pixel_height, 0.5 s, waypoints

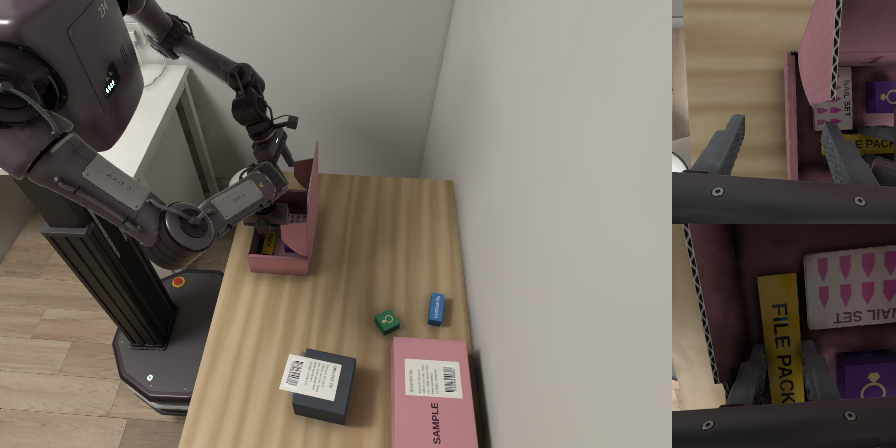R -175 995 762, 1 99 14, 100 0 -9, 28. L -130 883 884, 37 93 -8, -19 -1 -98, 65. Base. Camera 1014, 0 78 62, 100 0 0

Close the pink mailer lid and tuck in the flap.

R268223068500500500515 L289157199494539496487 B500500500
